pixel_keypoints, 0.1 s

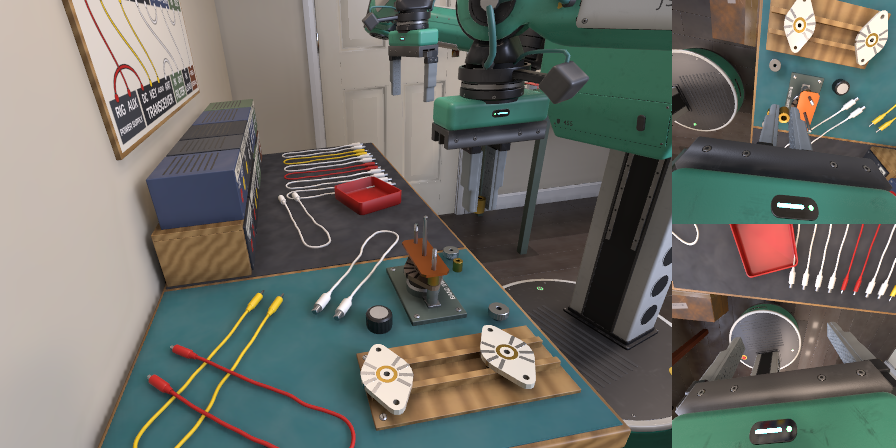R 163 -284 835, 7 89 46, -43 -39 82, 110. L 174 -30 468, 7 89 45, -99 13 -10, 13. Base. Camera 359, -7 -89 -46

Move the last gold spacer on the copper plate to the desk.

R575210499593308499557298499 L665365543644508540663504538 B500500500
